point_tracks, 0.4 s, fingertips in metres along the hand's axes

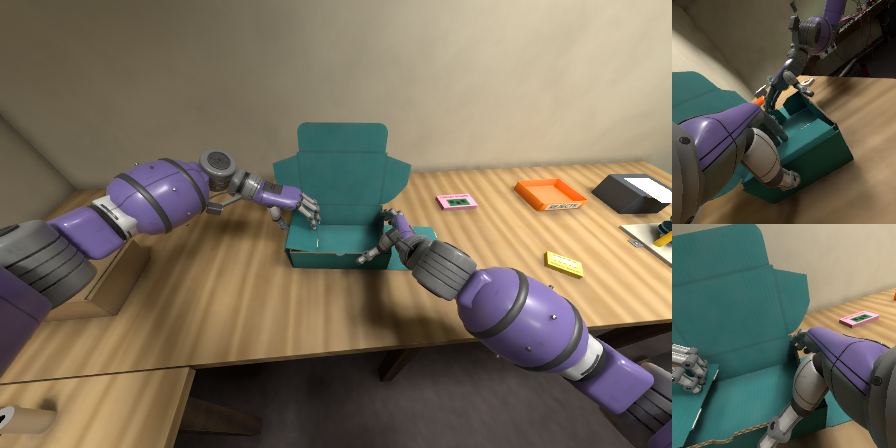R 84 30 541, -60 22 77, 48 -67 57, 96, tips 14 -31 112, 22 123 113, 4 123 114, -13 124 111. L -88 7 563, 32 66 68, -95 21 24, 52, tips 15 -13 125, 21 -79 126, 4 -79 126, -13 -79 121. Base. Head 0 46. Camera 475, 0 -69 -72
0: (412.9, 224.9, 0.449)
1: (359.7, 253.3, 0.508)
2: (378.6, 219.5, 0.574)
3 thumb: (0.014, -0.031, 0.112)
4 index: (0.022, 0.123, 0.113)
5 middle: (0.004, 0.123, 0.114)
6 ring: (-0.013, 0.124, 0.111)
10: (276.1, 189.4, 0.482)
11: (287.1, 228.6, 0.572)
12: (313.0, 222.8, 0.555)
13 thumb: (0.015, -0.013, 0.125)
14 index: (0.021, -0.079, 0.126)
15 middle: (0.004, -0.079, 0.126)
16 ring: (-0.013, -0.079, 0.121)
base: (0.000, 0.000, 0.000)
head: (-0.001, 0.804)

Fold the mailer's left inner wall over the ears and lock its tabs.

0: (407.3, 228.2, 0.449)
1: (354.5, 253.3, 0.514)
2: (377.0, 221.0, 0.576)
3 thumb: (0.015, -0.026, 0.115)
4 index: (0.021, 0.119, 0.115)
5 middle: (0.004, 0.122, 0.115)
6 ring: (-0.013, 0.119, 0.115)
10: (274.4, 188.5, 0.480)
11: (287.8, 227.9, 0.570)
12: (312.8, 221.4, 0.551)
13 thumb: (0.015, -0.014, 0.125)
16 ring: (-0.013, -0.080, 0.121)
head: (0.000, 0.804)
